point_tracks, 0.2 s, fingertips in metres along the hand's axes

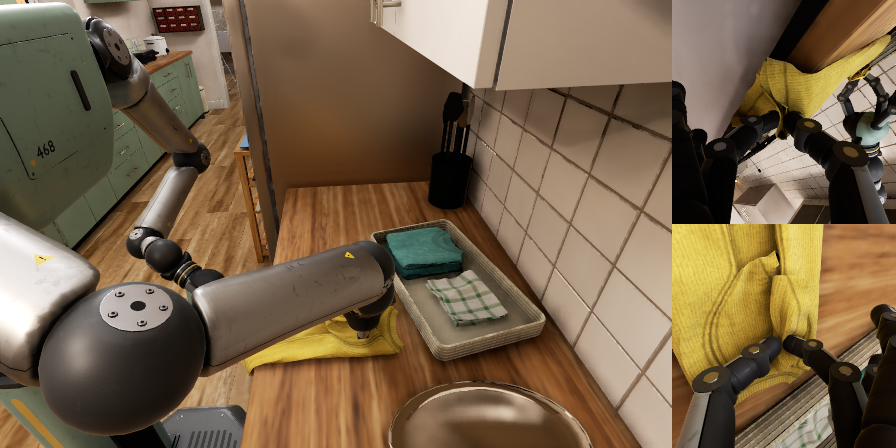R 46 188 747, -1 39 92, -12 -92 39, 0, tips 0 -11 145, 23 77 145, 0 6 148, -23 85 143. L -200 206 783, 81 57 -13, 58 -82 0, 0, tips 0 8 146, 23 -85 142, 0 -9 148, -23 -78 145. Base. Camera 1524, -4 -83 -55
0: (361.5, 302.6, 0.637)
1: (357.8, 318.2, 0.744)
2: (356.5, 308.4, 0.751)
3 thumb: (0.000, -0.011, 0.145)
4 index: (0.023, 0.077, 0.145)
5 middle: (0.000, 0.006, 0.148)
6 ring: (-0.023, 0.085, 0.143)
10: (201.4, 284.9, 0.798)
11: (246.0, 313.9, 0.783)
12: (240.7, 321.4, 0.783)
13 thumb: (0.000, 0.008, 0.146)
14 index: (0.023, -0.085, 0.142)
15 middle: (0.000, -0.009, 0.148)
16 ring: (-0.023, -0.078, 0.145)
base: (0.000, 0.000, 0.000)

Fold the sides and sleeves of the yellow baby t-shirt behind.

0: (361.4, 302.5, 0.637)
1: (357.7, 318.1, 0.744)
2: (356.3, 308.4, 0.751)
3 thumb: (0.000, -0.002, 0.142)
5 middle: (0.000, -0.010, 0.140)
6 ring: (-0.023, 0.089, 0.140)
10: (201.2, 285.0, 0.798)
11: (245.9, 314.0, 0.783)
12: (240.6, 321.5, 0.783)
13 thumb: (0.000, -0.002, 0.142)
14 index: (0.023, -0.086, 0.142)
15 middle: (0.000, 0.006, 0.142)
16 ring: (-0.023, -0.077, 0.146)
